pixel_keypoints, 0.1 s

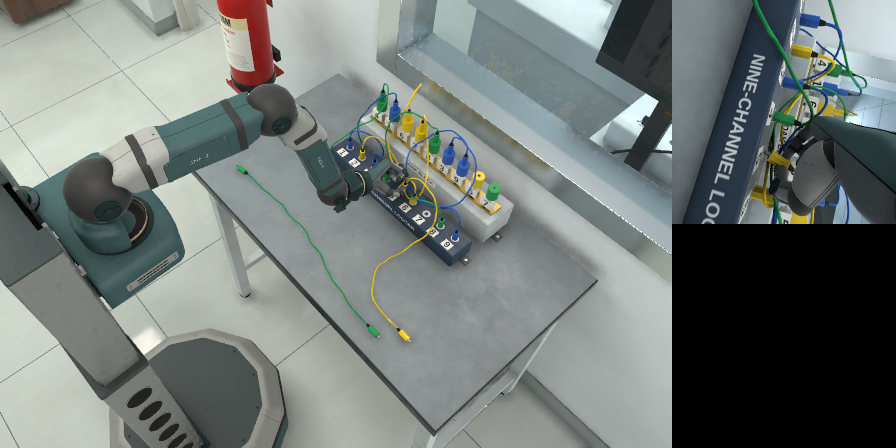R 189 -99 1580, 87 37 33, 22 -88 42, 2, tips 17 34 106, 18 58 108, 7 45 63. Base. Camera 2125, -1 -57 -82

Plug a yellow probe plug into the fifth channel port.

R533413500570445501571439499t501506498i501493497m500500500 B500500500
